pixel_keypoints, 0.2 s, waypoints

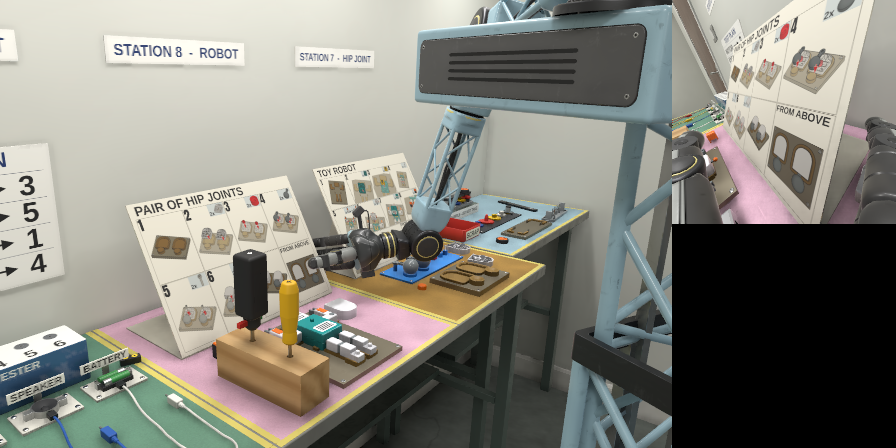R -67 83 1259, -98 17 -14, -15 0 99, 152, tips 0 -112 163, 30 110 169, 0 126 155, -30 125 157. Camera 510, 1 -96 -27

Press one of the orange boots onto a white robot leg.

R520541500474558500467550500t500500500i500500500m500500500r500504496
